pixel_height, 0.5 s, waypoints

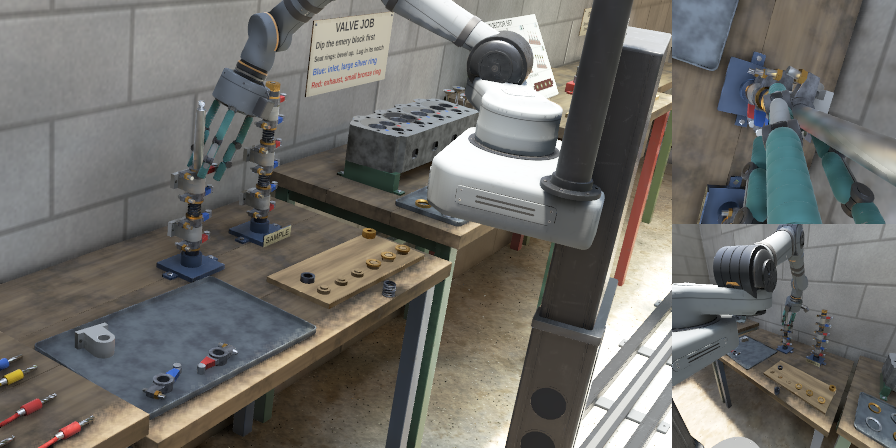R -191 595 1708, -34 93 -17, -81 -38 -45, 50. Base. Camera 812, 4 37 93, 99 -12 0

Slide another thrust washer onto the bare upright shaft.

R210160233500500500502 B500500500
